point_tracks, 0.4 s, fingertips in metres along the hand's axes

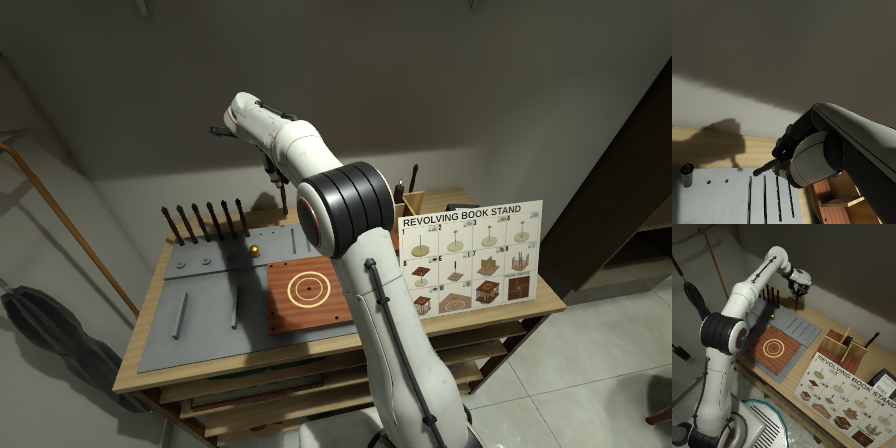R -176 -140 906, 0 73 68, 30 -65 70, 3, tips 22 53 176, 34 76 178, 9 79 178, -14 58 80, -31 59 73. Base. Camera 1568, 0 -74 -67
0: (274.3, 144.3, 0.824)
1: (278.1, 181.0, 0.898)
2: (281.3, 177.0, 0.914)
3 thumb: (0.022, 0.053, 0.176)
4 index: (0.034, 0.076, 0.178)
5 middle: (0.009, 0.079, 0.178)
6 ring: (-0.014, 0.058, 0.080)
7 little: (-0.031, 0.059, 0.073)
base: (0.000, 0.000, 0.000)

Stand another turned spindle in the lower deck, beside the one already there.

0: (306.5, 129.4, 0.813)
1: (307.9, 167.6, 0.888)
2: (310.7, 164.5, 0.901)
3 thumb: (0.022, 0.062, 0.174)
4 index: (0.033, 0.071, 0.176)
5 middle: (0.009, 0.074, 0.176)
6 ring: (-0.015, 0.061, 0.079)
7 little: (-0.030, 0.059, 0.072)
